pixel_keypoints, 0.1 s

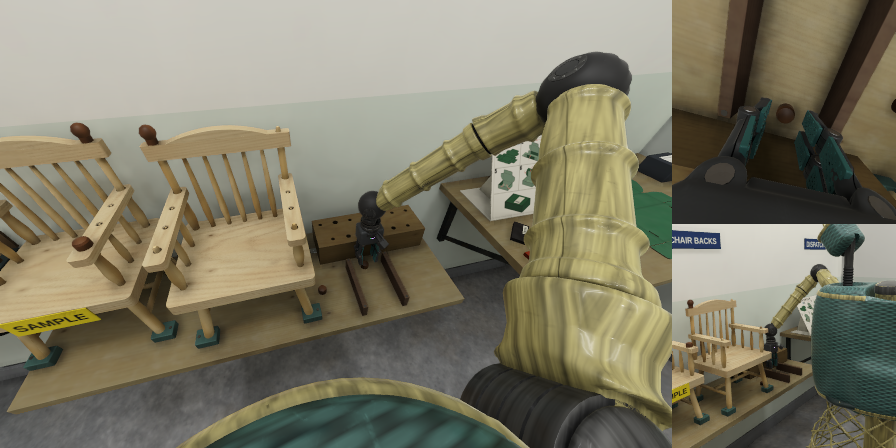R 111 113 927, 0 73 68, -97 17 -18, 44. Base. Head -24 43. Camera 778, 0 -73 -68

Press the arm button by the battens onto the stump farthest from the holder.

R531515512 B500500500 E500500
